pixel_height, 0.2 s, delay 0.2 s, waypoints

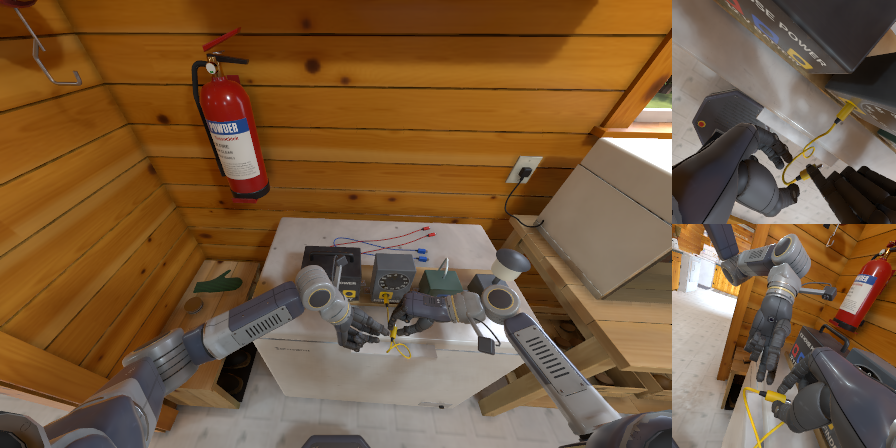R 152 589 258, -46 88 -12, -83 -38 41, 1, tips 15 36 124, 16 59 125, 7 45 62, -10 43 56, -22 42 51. L 105 583 243, 89 40 -23, 36 -91 -18, 27, tips 15 -26 124, 23 -68 125, 6 -67 125, -10 -40 66, -21 -39 60. Base. Head 0 42. Camera 689, 0 67 74, 100 0 0

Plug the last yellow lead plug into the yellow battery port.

R396328100500500500499t501507498i502492498m500500501r500500500l500500501 L386334098501494501500t500500500i501500500m500500500r500500500l500500500 B500500500 E500500
